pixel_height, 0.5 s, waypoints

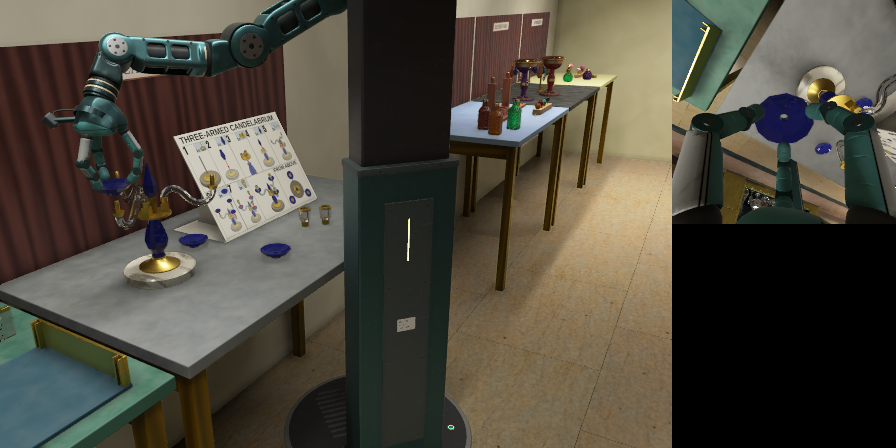R -455 309 1123, 1 100 3, 38 -3 92, 58, tips 0 -35 152, 32 19 153, -34 19 153. Base. Camera 587, -1 35 94, 100 2 0

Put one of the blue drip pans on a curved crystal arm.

R110178275500501500485t500514496i483490494m517490494 B500500500
